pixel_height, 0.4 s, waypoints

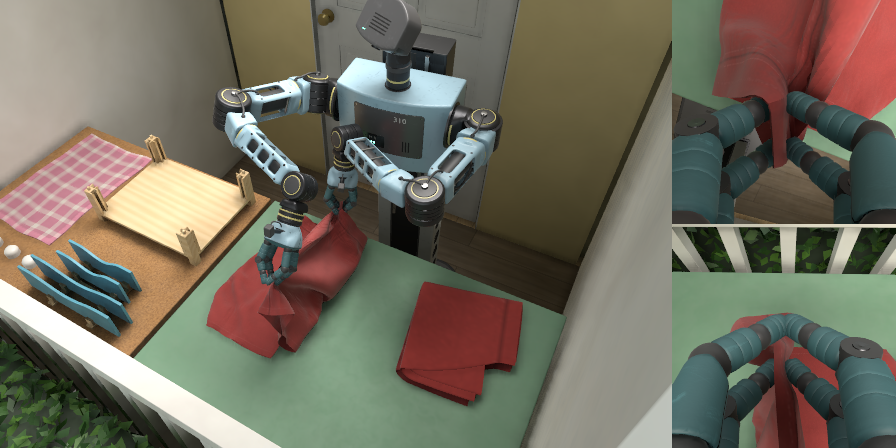R -208 1019 766, -34 67 -66, -88 2 47, 0, tips 19 -4 131, 19 6 132, -19 6 133, -19 -8 133. L -54 1134 1094, -14 96 -24, -99 -11 11, 0, tips 19 7 128, 19 -7 129, -19 -6 129, -19 7 129. Base. Camera 1282, -4 74 67, 100 6 0

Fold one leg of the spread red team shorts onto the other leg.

R271277264500500500500t500525484i500463472m500462471r500538472 L339207148500500500500t499483491i500528481m500527481r500472481 B496456500
